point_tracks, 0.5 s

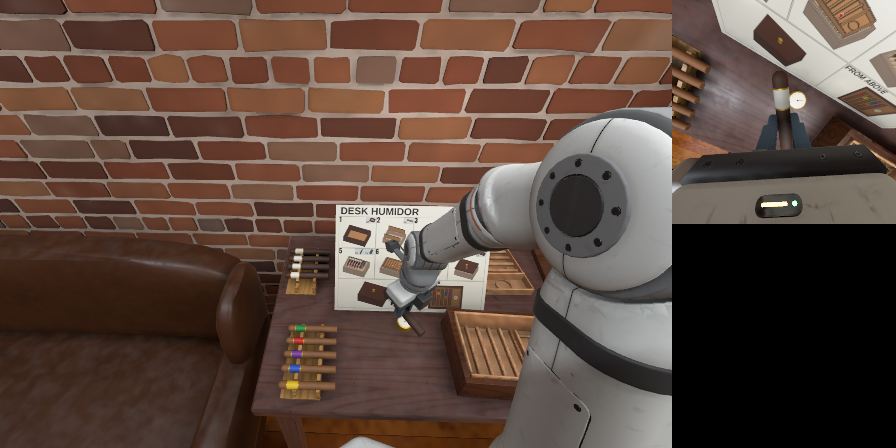R 162 204 682, -3 70 72, 84 -37 39, 19. Base. Camera 707, 0 -77 -64
0: (413.4, 280.3, 0.596)
1: (396.2, 311.8, 0.675)
2: (408.2, 303.9, 0.690)
base: (0.000, 0.000, 0.000)

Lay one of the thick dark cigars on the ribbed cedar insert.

0: (477.4, 294.4, 0.573)
1: (448.2, 325.5, 0.649)
2: (461.2, 324.5, 0.654)
